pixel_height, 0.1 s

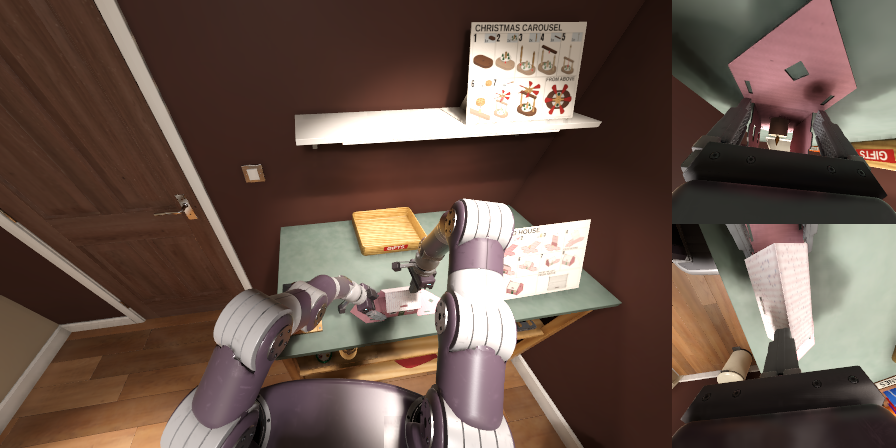R 282 726 434, 0 100 0, -14 0 99, 0. L 168 840 430, 66 75 8, -13 0 99, 87. Base. Camera 860, 0 68 73, 100 0 0

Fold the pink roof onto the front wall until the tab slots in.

R413288134 L378304019500500500499 B500500500
